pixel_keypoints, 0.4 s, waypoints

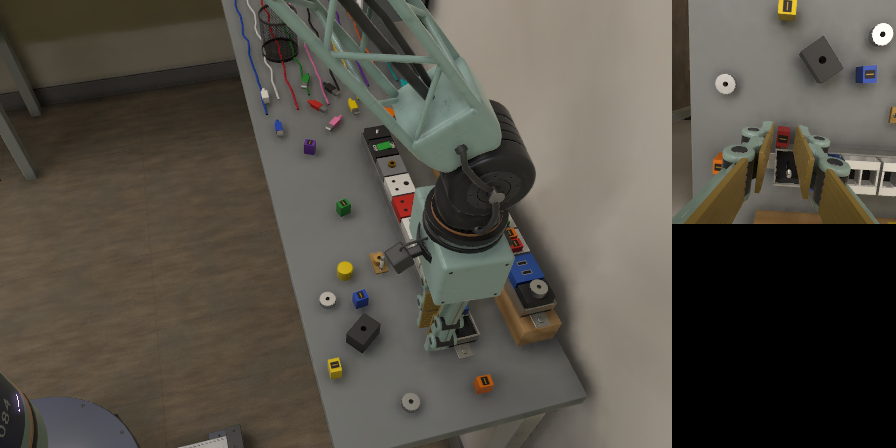R 139 146 854, -1 62 78, -18 -77 61, 26. Base. Camera 817, 1 -62 -78

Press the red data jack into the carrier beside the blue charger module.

R608588510600678509591636509 B501500500
